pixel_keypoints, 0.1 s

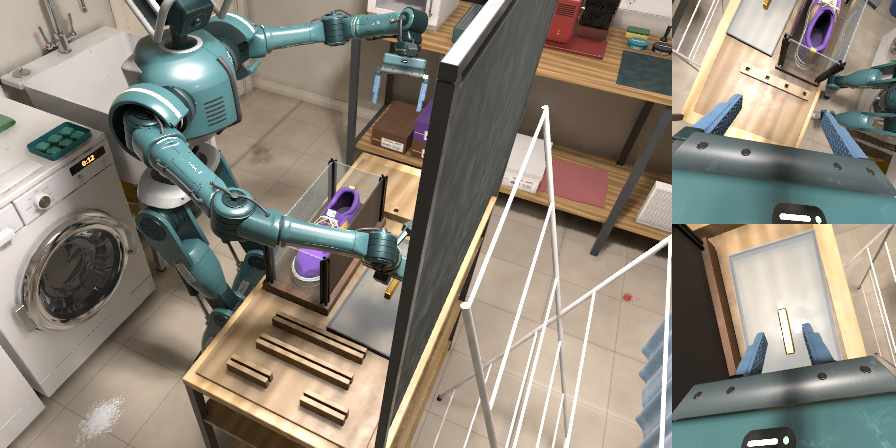R 137 116 1236, 23 31 92, 87 35 -34, 50. L 163 -323 1397, -17 95 24, -96 -22 17, 110. Base. Camera 1028, 2 -73 -69

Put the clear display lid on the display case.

R550557509 L568250500
